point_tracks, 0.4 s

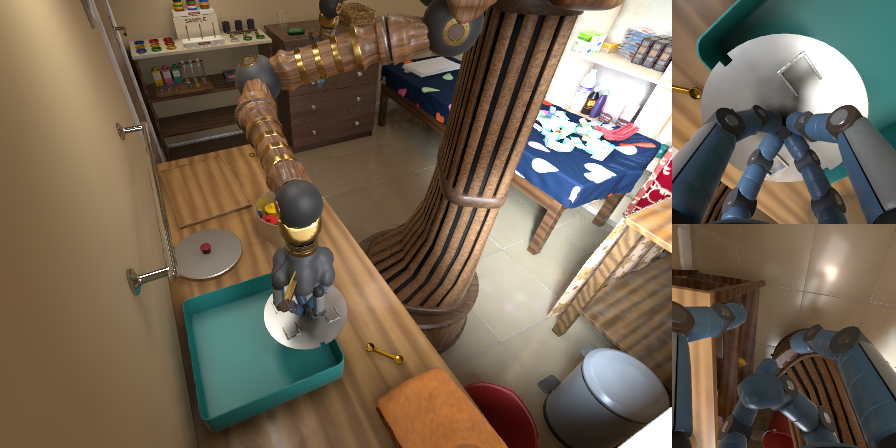R -62 -596 1515, -15 71 69, 97 24 -4, 19, tips 0 -64 179, 23 0 179, 0 -26 113, -22 -1 179. L -66 177 796, -2 75 66, -84 35 -42, 11, tips 0 17 178, 17 0 179, 0 -14 178, -14 0 178. Base. Camera 798, 1 -74 -67
0: (323.7, 50.7, 1.433)
1: (315.6, 79.4, 1.516)
2: (324.6, 81.5, 1.514)
3: (0.000, -0.064, 0.179)
4: (0.023, 0.000, 0.179)
5: (0.000, -0.026, 0.113)
6: (-0.022, -0.001, 0.179)
10: (302.4, 267.3, 0.716)
11: (298.6, 306.9, 0.789)
12: (310.9, 300.6, 0.803)
13: (0.000, 0.017, 0.178)
14: (0.017, 0.000, 0.179)
15: (0.000, -0.014, 0.178)
16: (-0.014, 0.000, 0.178)
base: (0.000, 0.000, 0.000)

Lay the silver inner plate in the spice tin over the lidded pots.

0: (323.7, 50.7, 1.433)
1: (315.6, 79.4, 1.517)
2: (324.7, 81.5, 1.515)
6: (-0.022, 0.000, 0.179)
10: (295.1, 231.2, 0.788)
11: (294.6, 269.2, 0.865)
12: (301.9, 265.8, 0.873)
13: (0.000, 0.004, 0.170)
14: (-0.006, 0.001, 0.165)
15: (0.001, 0.006, 0.166)
16: (0.006, 0.000, 0.165)
